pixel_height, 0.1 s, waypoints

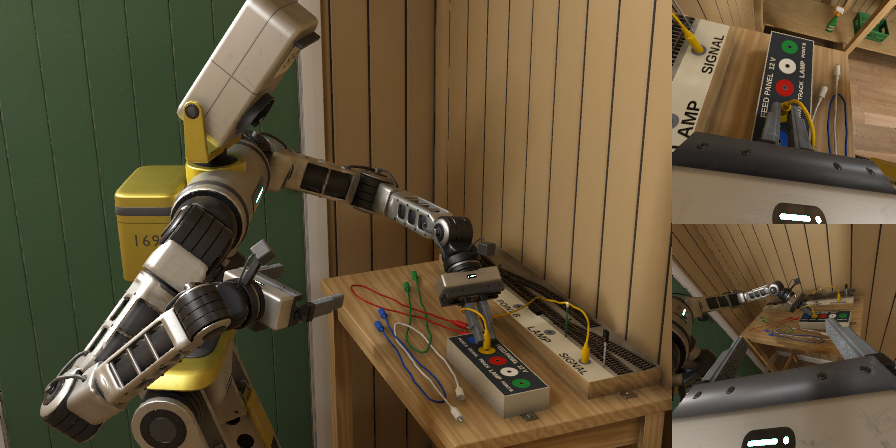R -62 593 1317, 61 18 77, 76 14 -64, 110. L 243 806 1555, 20 68 -70, -96 1 -27, 11. Base. Camera 872, -1 35 94, 100 3 0

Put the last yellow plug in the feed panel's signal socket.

R305285280 L482340054502500501489 B500500500
